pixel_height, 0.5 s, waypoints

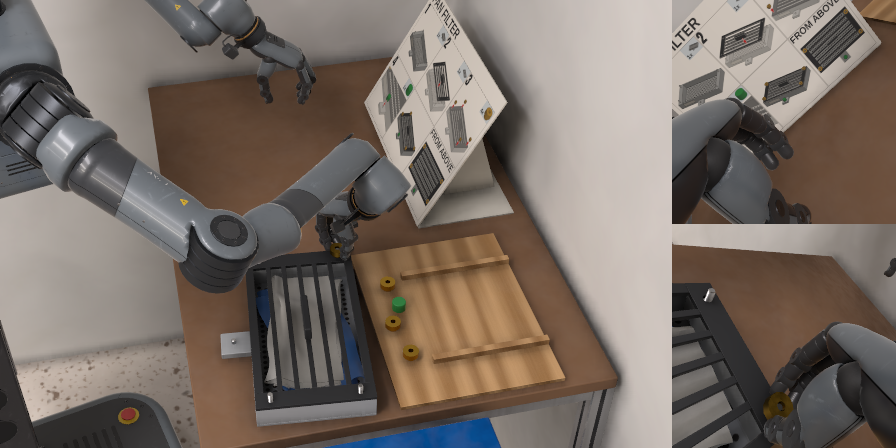R -10 1245 1357, 0 100 -1, -59 1 81, 16, tips 15 27 123, 25 61 125, 6 57 124, -13 41 60. L -110 1153 1695, -2 100 1, -99 -2 -11, 46, tips 17 -16 124, 26 -78 125, 6 -78 125, -15 -78 121. Base. Camera 1307, -1 66 75, 100 1 0

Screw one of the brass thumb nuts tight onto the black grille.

R335245063500585500485t507533487i498481493m500485492r500501497 L284094154500500500501t500501500i500500500m500500499r500500500 B500500500
